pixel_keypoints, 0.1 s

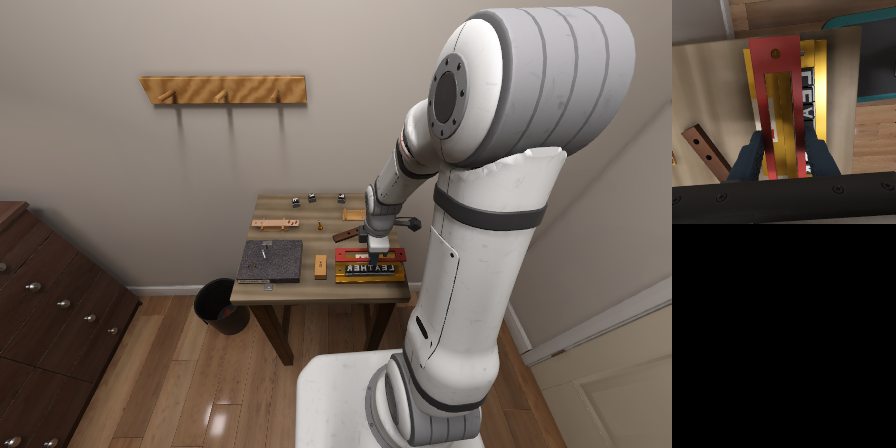R 102 85 732, -1 62 78, 2 78 -62, 41. Camera 678, 0 -66 -75

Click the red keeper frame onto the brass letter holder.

R540517499534545491536568496
